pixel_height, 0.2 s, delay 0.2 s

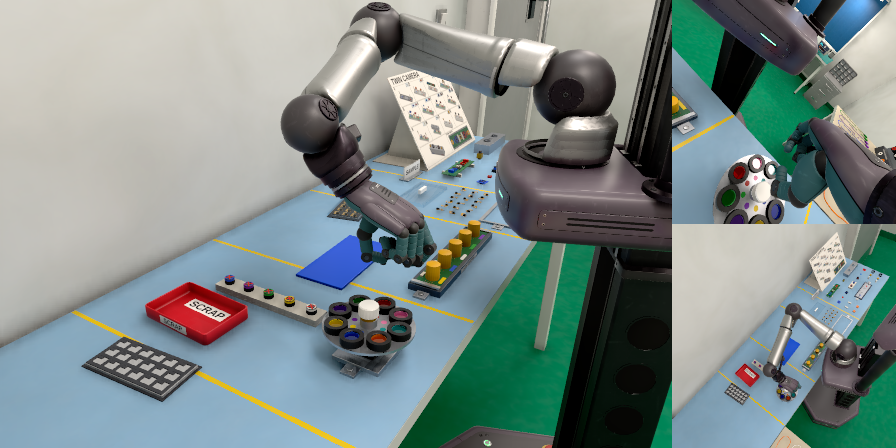R 84 370 677, 3 100 -1, 95 -3 -30, 11, tips 17 28 106, 18 65 108, 7 43 74, -10 40 66, -21 39 59. Base. Camera 517, 0 41 91, 100 0 0

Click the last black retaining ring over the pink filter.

R327248193500500500499t500501500m500500500r500500500l500500500 B500500500
